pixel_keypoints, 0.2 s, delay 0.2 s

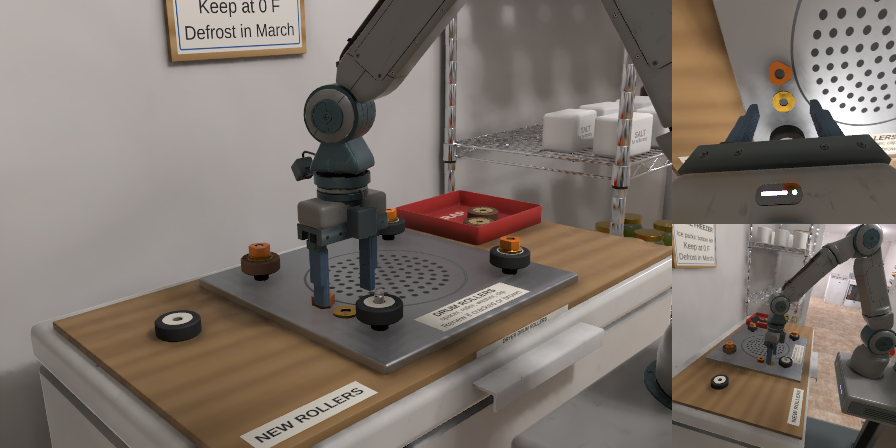R 12 82 879, 3 96 27, 75 -20 63, 68. Camera 381, -4 -96 -27

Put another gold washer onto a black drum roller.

R507479505489623514527603498
